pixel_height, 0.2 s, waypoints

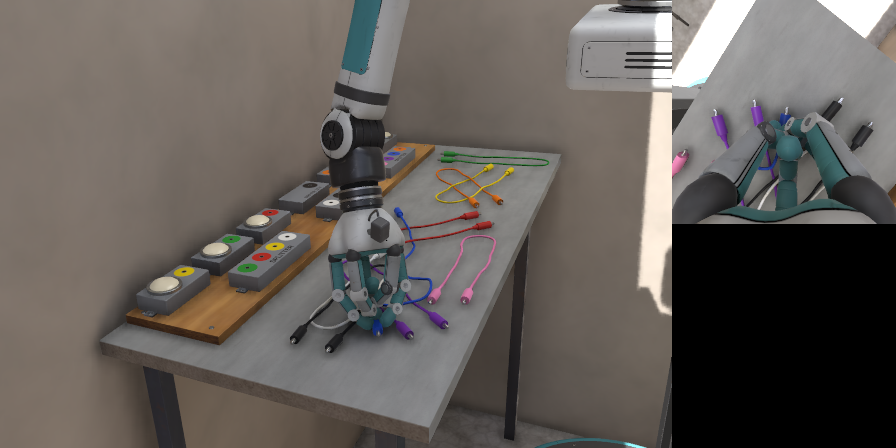R 32 449 744, 9 91 -41, -71 35 62, 20, tips 0 20 117, -4 4 132, 6 11 145, 15 -15 90, -11 -4 144. Base. Camera 473, -2 38 92, 100 5 0

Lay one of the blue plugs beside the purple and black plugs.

R376321018500500501485t500503495i490500490m492492493r497499503l509507493
